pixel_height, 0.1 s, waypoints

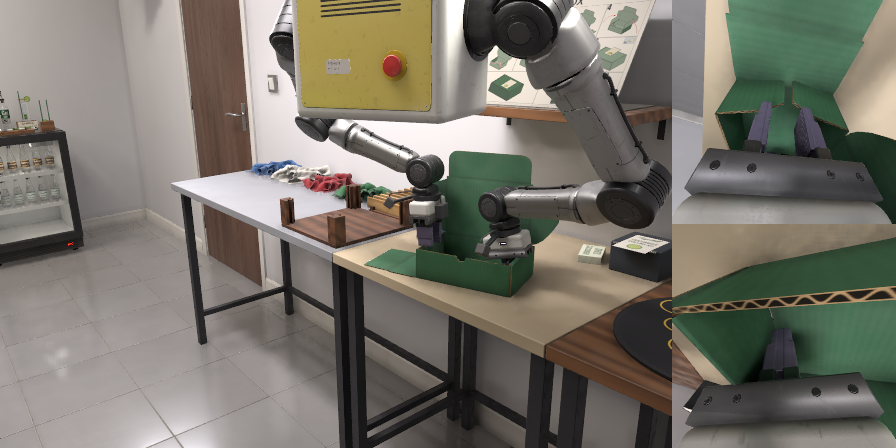R 393 519 1246, 19 97 -14, -79 23 56, 0. L 217 463 1369, 6 100 -6, 60 1 80, 31. Base. Camera 540, -1 29 96, 100 4 0

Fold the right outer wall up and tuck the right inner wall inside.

R516271032502500503501 L428243064501500500499 B500500499
